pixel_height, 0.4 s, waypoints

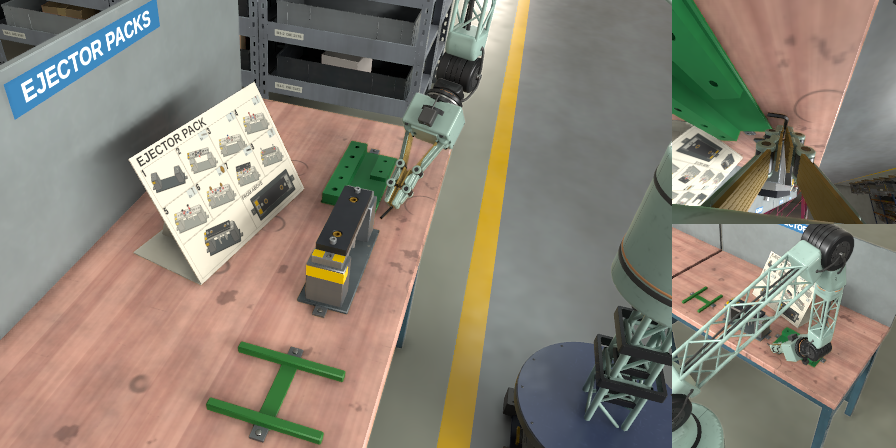R 183 788 1089, -42 64 -64, 84 0 -55, 4. Camera 821, 4 63 78, 100 -6 0

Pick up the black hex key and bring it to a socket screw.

R393164135544499471496
